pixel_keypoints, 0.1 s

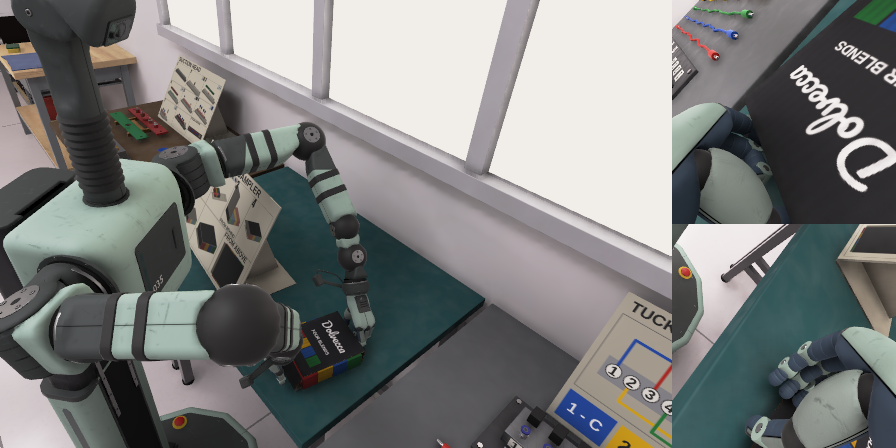R -124 319 916, 15 85 51, -48 -39 79, 27, tips 13 20 104, 17 59 105, 3 59 105, -11 60 103. L 35 278 1028, -23 84 48, -50 -53 69, 10, tips 14 -24 91, 15 -55 91, 5 -37 62, -8 -34 56. Base. Camera 1689, 6 -81 -59

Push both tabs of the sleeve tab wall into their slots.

R429661501446734498437709504t500500500i500500500m500500500r499500500 L527616500510667497516677502t502499500i500500500m500500501r500500501 B500500500
